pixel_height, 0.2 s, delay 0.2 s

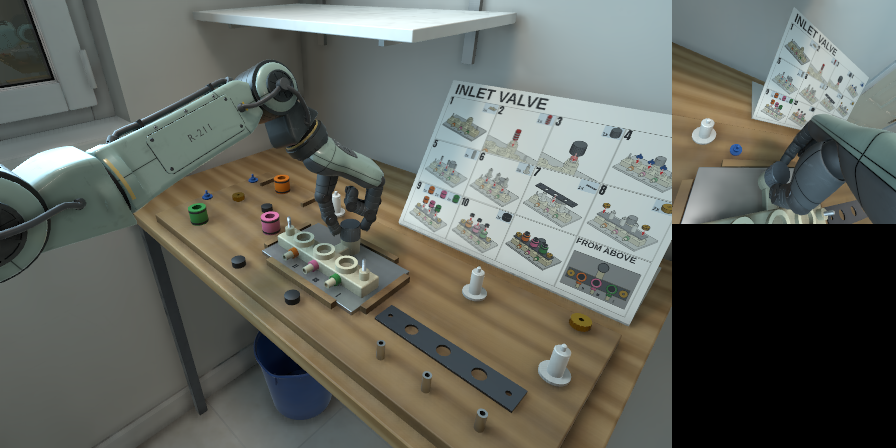R 18 364 605, -1 100 -1, 98 1 21, 19, tips 18 30 149, 20 82 150, 8 54 75, -14 52 67. Base. Camera 448, -1 52 86, 100 2 0

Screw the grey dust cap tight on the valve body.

R350222084501447500506t500496500i499505500m500499507r500499506 B500500500
